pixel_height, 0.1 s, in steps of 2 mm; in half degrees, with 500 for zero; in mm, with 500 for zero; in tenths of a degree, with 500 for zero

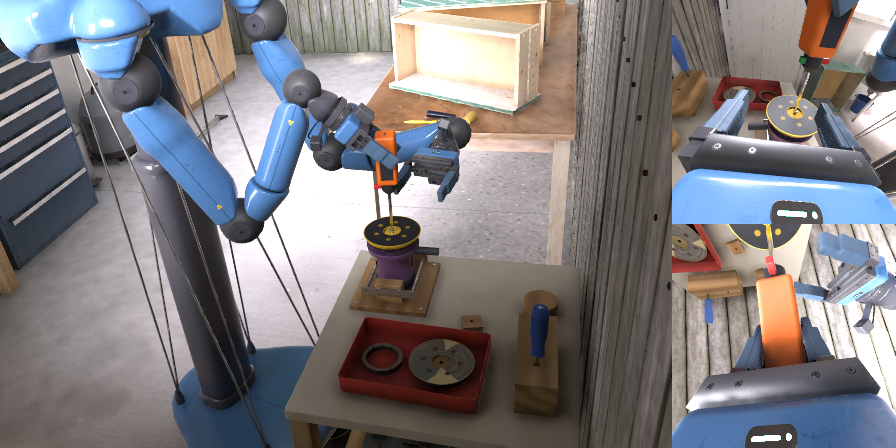R 47 584 1220, 73 68 -9, 13 -1 99, 46. L 102 699 1269, -49 17 -86, -87 0 50, 94. Base. Camera 1720, -6 51 86, 99 11 0

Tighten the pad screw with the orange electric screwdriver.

R390156566500500500490 L418189511 B500500500
